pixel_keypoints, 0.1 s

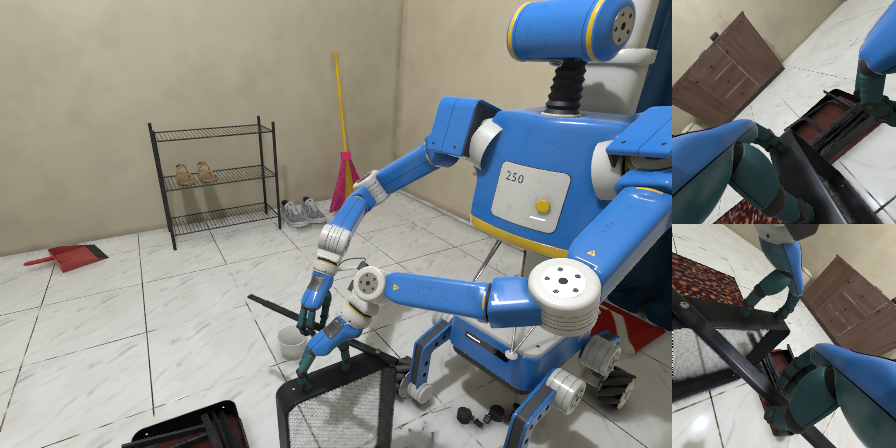R -48 259 955, 0 92 40, -55 33 -76, 30, tips 15 24 124, 21 69 125, 4 69 125. L -21 315 807, -1 92 40, 89 -18 43, 78, tips 15 0 124, 21 -93 126, 4 -93 125. Base. Camera 983, 0 -92 -40

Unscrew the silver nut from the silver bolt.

R471601470477655471469671472t500500500i500499500m500499500 L490657503511712505468739502t501501500i500500500m500500501 B500500500
